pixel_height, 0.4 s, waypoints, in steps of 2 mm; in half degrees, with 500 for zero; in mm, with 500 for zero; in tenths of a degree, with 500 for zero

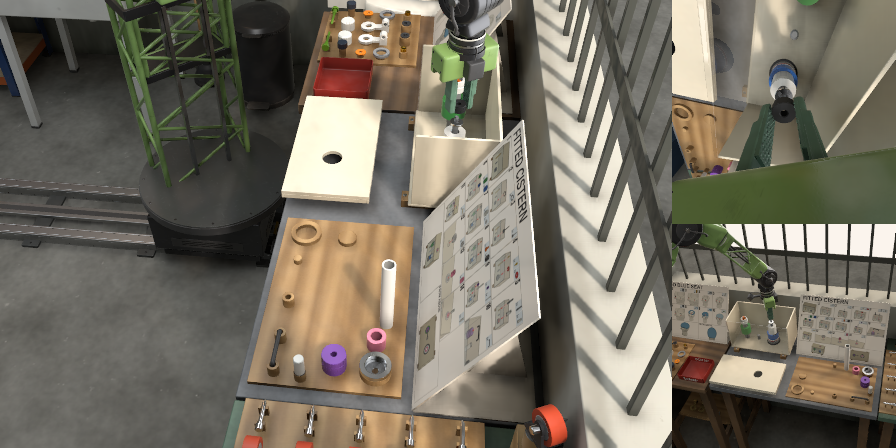R 216 834 1130, 0 100 0, 93 0 38, 26. Base. Camera 1819, -1 71 70, 100 2 0

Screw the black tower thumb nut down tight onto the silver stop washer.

R456111488500500500492 B500500500
